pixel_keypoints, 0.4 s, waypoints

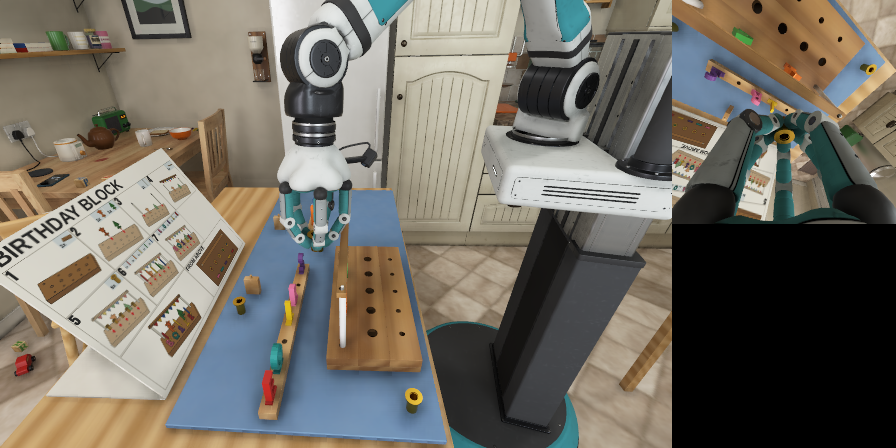R -33 22 503, -2 91 42, -39 38 -84, 11, tips 0 -14 147, 13 -4 147, 8 10 147, -8 11 147, -14 -4 147. Base. Camera 473, -2 -86 -51

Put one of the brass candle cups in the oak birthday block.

R538422498532526493521530525t500504498i494502497m496495497r503496498l506502497 B500500500
